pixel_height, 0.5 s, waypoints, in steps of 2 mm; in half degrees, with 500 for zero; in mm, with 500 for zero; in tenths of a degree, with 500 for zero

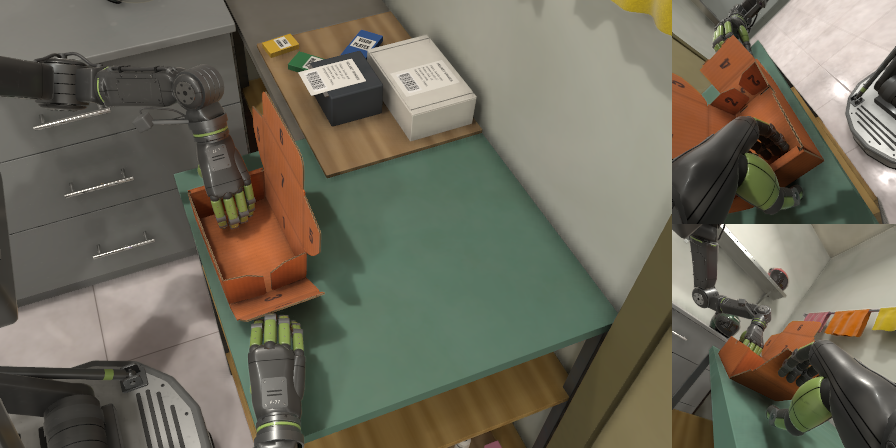R -116 921 538, -7 54 84, -5 -84 54, 41, tips 15 19 124, 21 75 125, 4 75 125, -12 76 122, -27 78 109. L -218 947 828, -4 99 10, -36 -11 93, 49, tips 15 -15 124, 21 -78 125, 4 -79 125, -12 -80 122, -28 -82 109. Base. Camera 1728, -1 77 64, 100 1 0

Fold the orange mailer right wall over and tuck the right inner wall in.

R265342403500500500501t500500500i500500500m501501500r500500500l500500500 L220211385501500501504t500500500i500491501m500500500r500500500l500500500 B500500500
